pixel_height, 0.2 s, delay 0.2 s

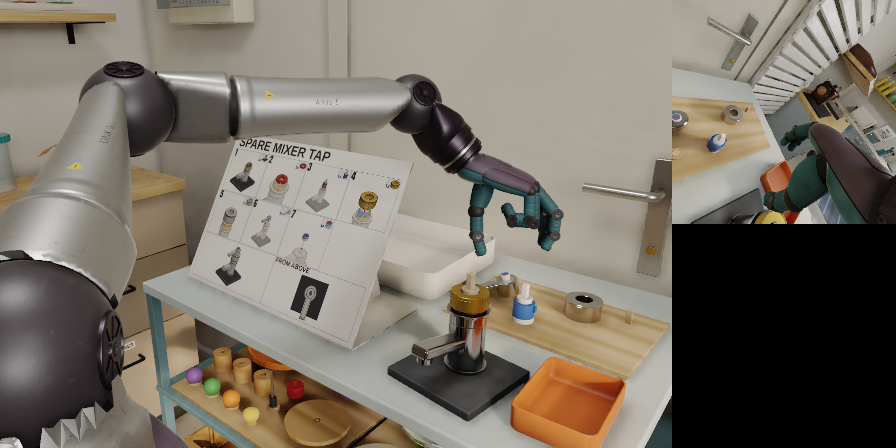R 240 283 738, 14 98 -11, 99 -15 -7, 71, tips 15 5 125, 24 90 125, 6 90 125, -10 40 66, -21 39 60. Base. Camera 462, 0 32 95, 100 1 0

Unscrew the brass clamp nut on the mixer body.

R475253180516573510499t500499500i500499500m500500500r500500499l500500499 B500500500
